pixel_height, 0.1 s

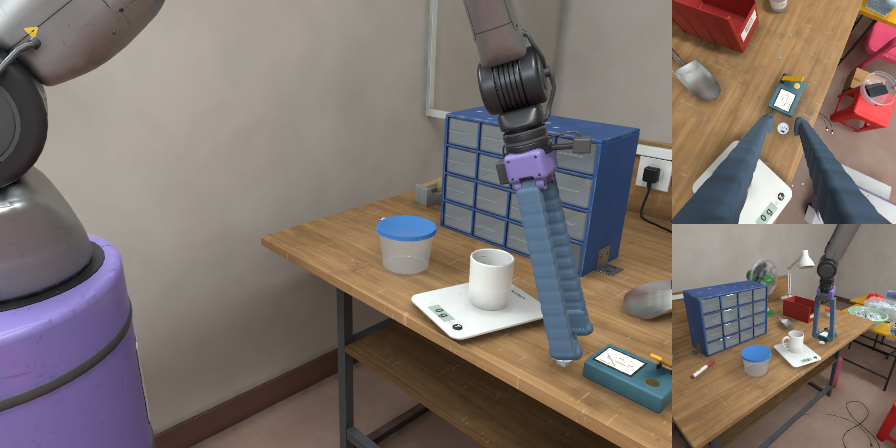R 367 509 794, 26 95 -18, -55 0 -84, 56. Camera 569, -1 37 93, 100 2 0

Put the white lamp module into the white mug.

R568341043
